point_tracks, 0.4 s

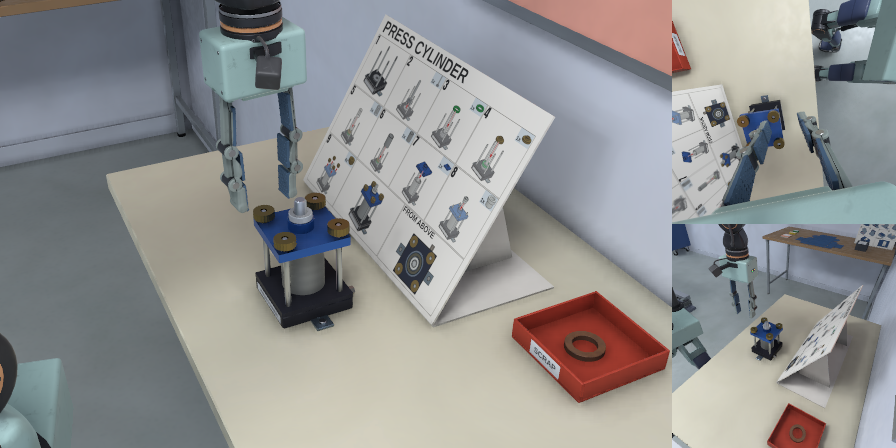R -83 -45 930, 1 84 54, -86 29 -42, 49. Base. Camera 1474, -1 -84 -54
0: (254.9, 84.9, 0.865)
1: (288.7, 175.5, 0.944)
2: (234.5, 191.5, 0.915)
base: (0.000, 0.000, 0.000)

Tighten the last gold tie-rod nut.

0: (220.9, 68.9, 0.828)
1: (258.6, 154.6, 0.928)
2: (199.5, 192.4, 0.857)
